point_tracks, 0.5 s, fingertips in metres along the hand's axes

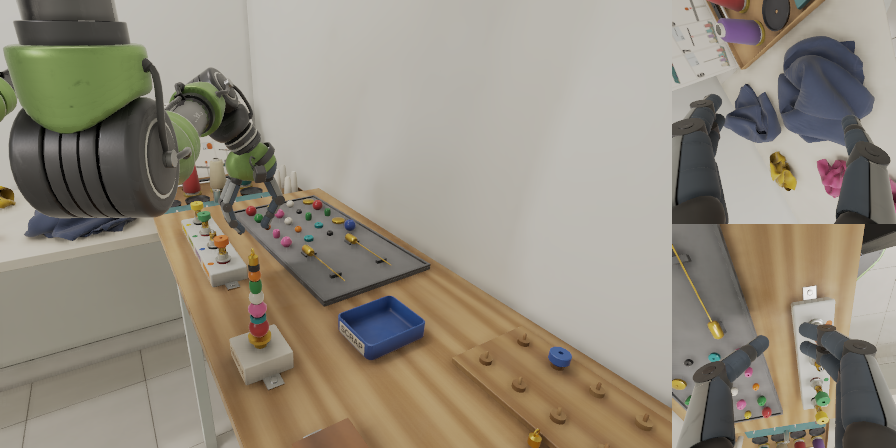R -158 -3 777, -7 93 37, -89 11 -44, 33, tips 0 -25 145, 12 24 147, -12 25 147. L -648 -171 1049, -5 53 84, -10 84 -54, 126, tips 0 75 145, 12 -74 147, -12 -74 147. Base. Camera 419, 1 -92 -40
0: (250.5, 158.9, 0.732)
1: (264.7, 219.8, 0.789)
2: (237.2, 222.9, 0.765)
3 thumb: (0.000, -0.025, 0.145)
4 index: (0.012, 0.024, 0.147)
5 middle: (-0.012, 0.025, 0.147)
10: (56.9, 121.1, 0.948)
11: (68.3, 178.4, 1.010)
12: (93.1, 135.3, 1.088)
13 thumb: (0.000, 0.075, 0.145)
14 index: (0.012, -0.074, 0.147)
15 middle: (-0.012, -0.074, 0.147)
base: (0.000, 0.000, 0.000)

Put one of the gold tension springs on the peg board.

0: (210.7, 160.0, 0.789)
1: (224.9, 216.8, 0.846)
2: (199.2, 220.1, 0.818)
3 thumb: (0.000, -0.025, 0.146)
10: (56.7, 121.2, 0.948)
11: (68.2, 178.5, 1.010)
12: (92.9, 135.4, 1.089)
